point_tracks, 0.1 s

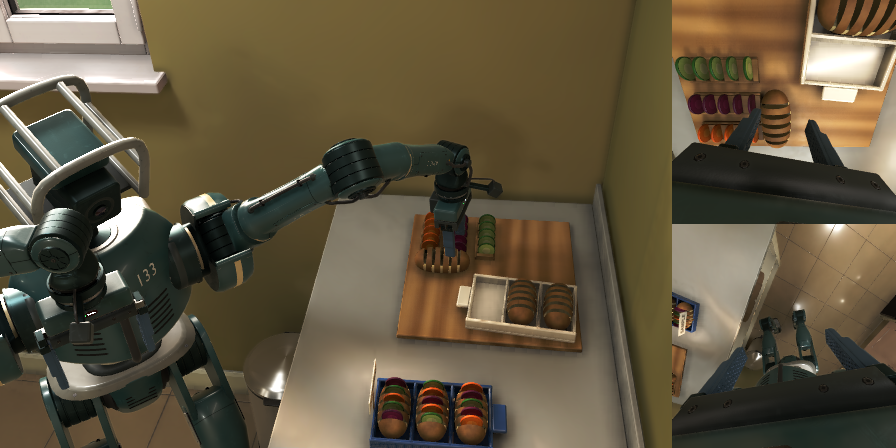R -312 184 1034, 7 79 62, -86 36 -36, 110. L 251 34 1607, 14 78 62, -39 62 -68, 63. Base. Camera 1136, -7 -79 -62
0: (80.9, 293.9, 0.961)
1: (150.6, 338.7, 1.058)
2: (57.5, 379.0, 1.011)
10: (451.5, 193.6, 1.533)
11: (448.6, 251.7, 1.579)
12: (459.7, 227.0, 1.636)
base: (0.000, 0.000, 0.000)

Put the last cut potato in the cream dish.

10: (446.1, 192.6, 1.547)
11: (443.4, 250.4, 1.592)
12: (447.7, 225.5, 1.653)
